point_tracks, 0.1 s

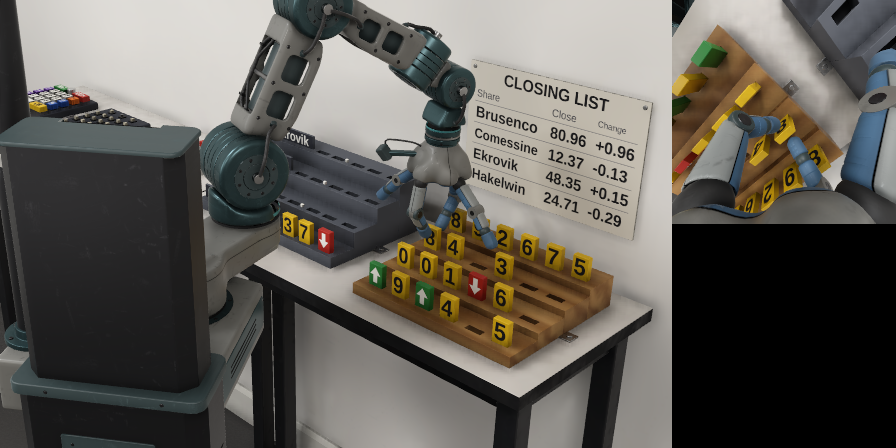R 172 2 1735, -4 89 45, 71 -29 64, 21, tips 0 -20 158, 124 0 138, 0 20 157, -124 0 138. Base. Camera 764, 1 -91 -41
0: (438.8, 161.3, 1.682)
1: (425.1, 227.6, 1.722)
2: (440.2, 220.9, 1.749)
3: (0.000, -0.020, 0.158)
4: (0.124, 0.000, 0.138)
5: (0.000, 0.020, 0.157)
6: (-0.124, 0.000, 0.138)
base: (0.000, 0.000, 0.000)

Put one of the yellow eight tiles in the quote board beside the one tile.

0: (438.1, 166.0, 1.686)
1: (424.4, 232.1, 1.726)
2: (439.8, 225.2, 1.753)
3: (0.000, -0.020, 0.157)
5: (0.000, 0.021, 0.158)
